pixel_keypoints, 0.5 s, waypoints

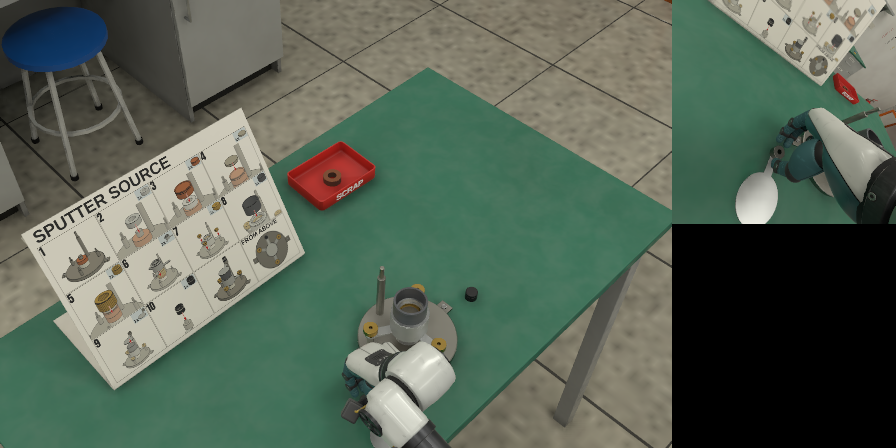R 48 275 1289, 1 67 74, -54 -62 57, 24, tips 15 27 125, 24 67 126, 6 66 126, -10 40 66, -21 39 59. Base. Camera 1166, -1 -67 -74

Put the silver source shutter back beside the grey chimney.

R530698504533767509525752499t500508498i500490498m500493499r500500500l500500500 B500500500
